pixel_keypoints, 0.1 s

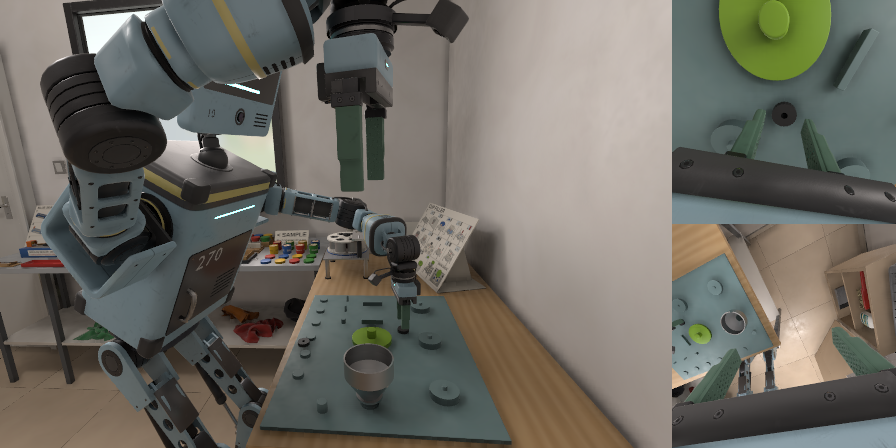R 32 -55 360, 5 98 21, -29 21 -93, 110. L 189 269 934, 5 98 21, -3 -21 98, 44. Base. Camera 517, -4 -98 -21

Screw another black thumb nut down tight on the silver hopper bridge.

R525244500 L565582501563634501568651501 B500500500
